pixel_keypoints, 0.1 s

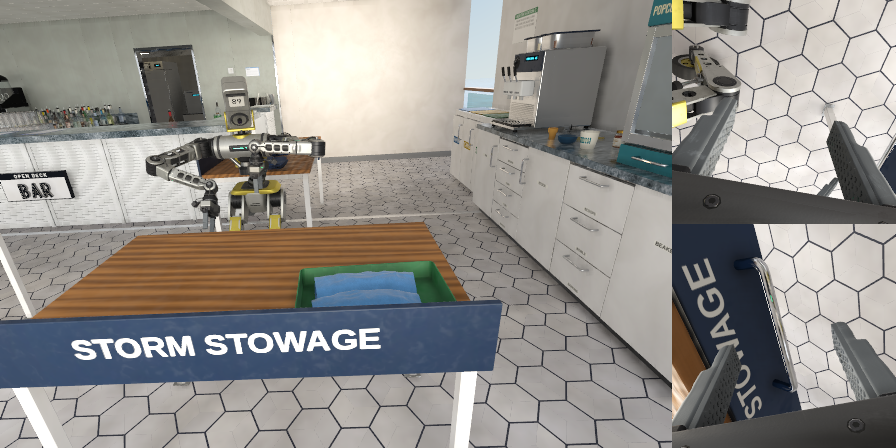R -596 22 1661, 5 96 -27, 4 27 96, 70. L -384 -177 1762, -1 93 38, -4 38 -93, 70. Base. Camera 1377, -6 -93 -38

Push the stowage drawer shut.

R372458502367492503375498512 L421410500 B500500500
